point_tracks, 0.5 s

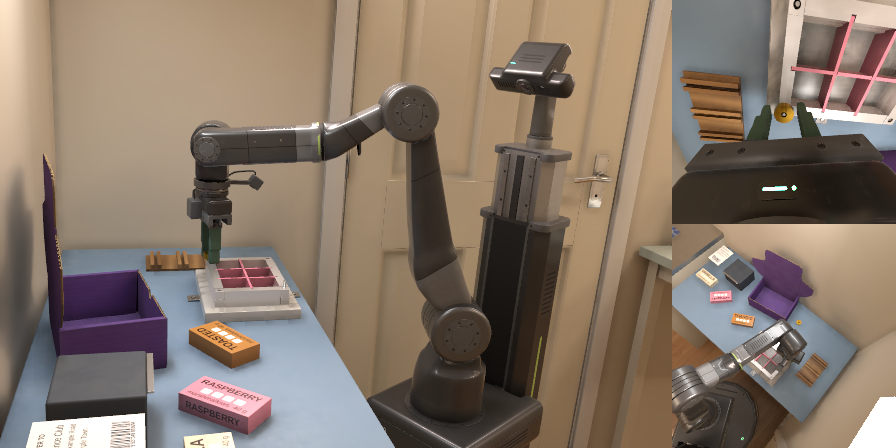R -248 59 1331, -7 96 26, 46 26 -85, 36. Base. Camera 487, 7 -96 -26
0: (210.8, 193.8, 1.300)
1: (205.2, 248.7, 1.355)
2: (213.8, 257.2, 1.308)
base: (0.000, 0.000, 0.000)

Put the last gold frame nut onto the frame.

0: (208.4, 181.9, 1.291)
1: (201.5, 236.9, 1.351)
2: (213.3, 246.7, 1.294)
